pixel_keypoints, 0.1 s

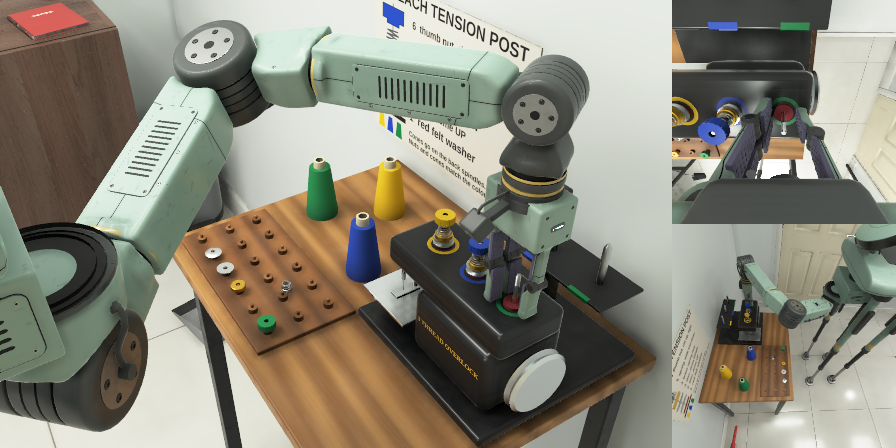R 208 79 812, 3 80 59, 50 50 -70, 31. Base. Camera 715, -3 -80 -59

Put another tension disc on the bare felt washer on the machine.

R690474500660580502694621497 B500500500
